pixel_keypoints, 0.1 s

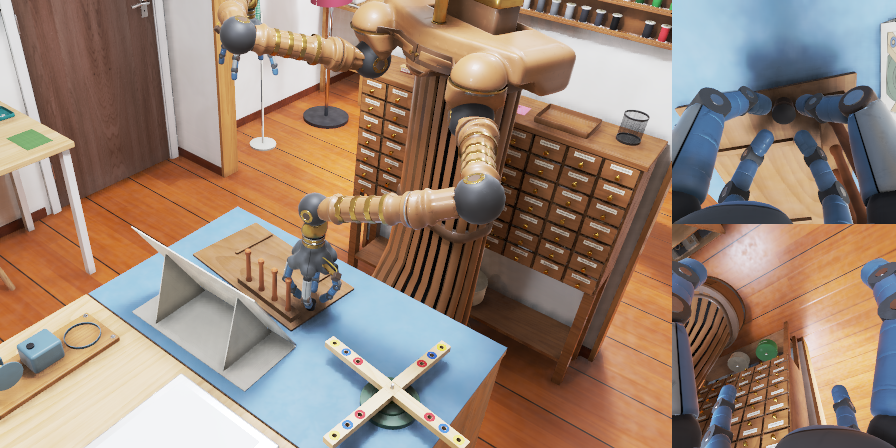R -326 -588 2312, -6 81 58, 33 -53 78, 195, tips 0 -110 179, 109 0 179, 0 109 179, -109 0 179. L -68 193 1700, -5 81 58, -19 56 -81, 43, tips 0 31 178, 32 0 178, 0 -31 178, -32 0 179. Base. Camera 1204, 5 -81 -58

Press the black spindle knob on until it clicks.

R411215500 L476560506472623504477598507t500500500i501500500m500499500r499500500
